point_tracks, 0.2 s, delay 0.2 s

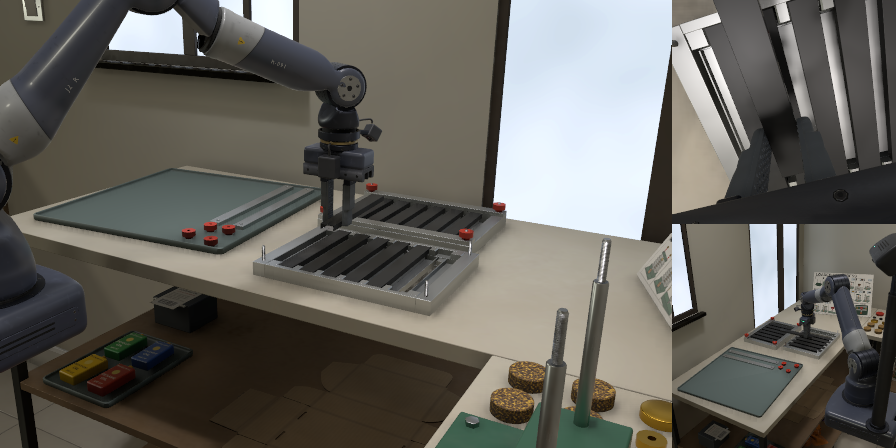R 3 -12 1202, -2 95 31, 89 16 -43, 25. Base. Camera 445, 1 -95 -31
0: (337.9, 147.1, 1.165)
1: (324.9, 213.8, 1.212)
2: (348.4, 217.8, 1.192)
base: (0.000, 0.000, 0.000)

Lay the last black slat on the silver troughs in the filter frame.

0: (378.5, 159.2, 1.087)
1: (370.0, 231.3, 1.128)
2: (381.5, 233.4, 1.119)
